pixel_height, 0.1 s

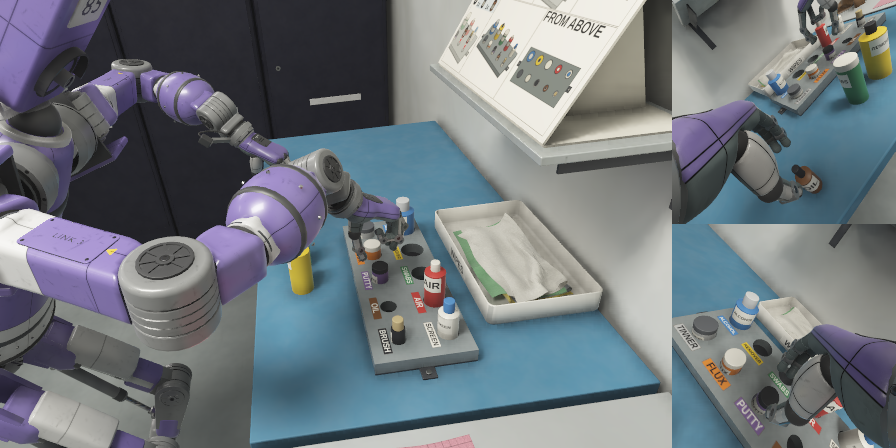R 35 498 722, 4 100 5, 88 -6 48, 45, tips 15 17 125, 24 77 125, 7 76 125, -10 41 66. L -178 509 1003, 11 99 -3, -95 11 28, 48, tips 15 -15 125, 24 -78 126, 7 -79 126, -10 -40 66. Base. Camera 597, -4 52 85, 100 8 0

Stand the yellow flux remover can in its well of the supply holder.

R366236123498497500499t500500500i500500500r500500499 L277189087500500500501t500500500i500500500m500500500r500500500
